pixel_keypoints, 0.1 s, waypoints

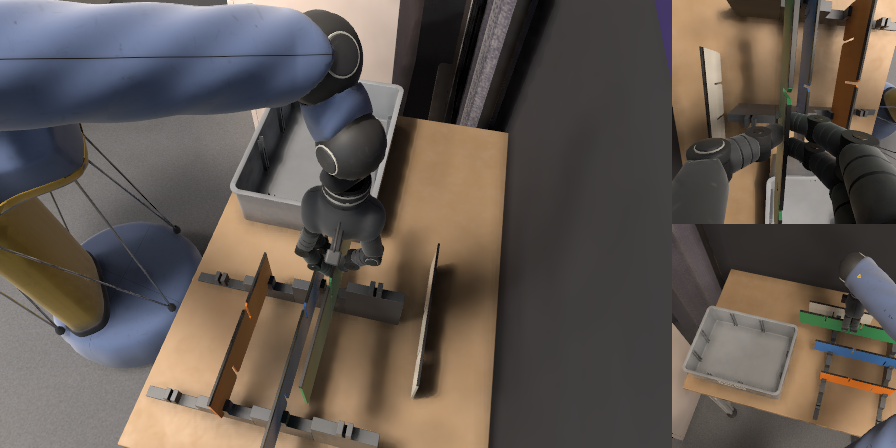R 2 56 734, -5 54 84, -97 -23 9, 0, tips 0 -10 174, 15 10 176, -15 10 176. Base. Camera 928, -2 -55 -83

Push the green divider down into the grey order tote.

R493444541495514536483510536t500516491i500487494m500487494 B500500500
